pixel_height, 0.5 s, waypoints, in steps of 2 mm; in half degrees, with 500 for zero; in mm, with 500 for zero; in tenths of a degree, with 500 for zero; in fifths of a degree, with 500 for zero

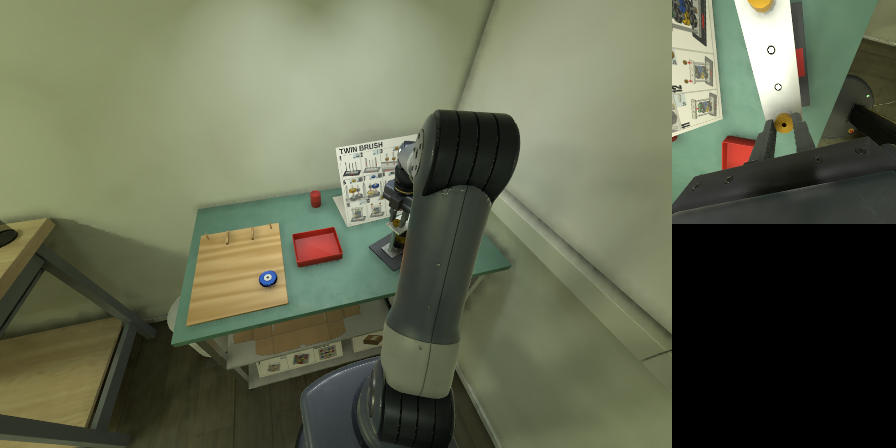R 190 552 547, 0 100 0, 68 0 -73, 25. Base. Head -16 46. Camera 1543, 0 72 69, 100 0 0

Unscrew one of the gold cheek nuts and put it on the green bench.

R396220496500368500491 B500500500 E499500
